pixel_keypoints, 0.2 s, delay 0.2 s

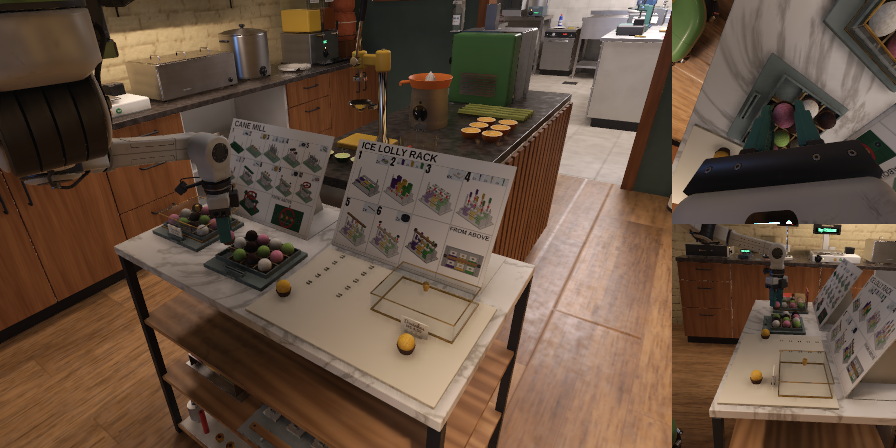R -282 25 1123, 4 88 47, -18 -46 87, 31. Base. Camera 1450, -4 -88 -47

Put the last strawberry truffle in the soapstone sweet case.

R379452508387520511387508505 B500500500
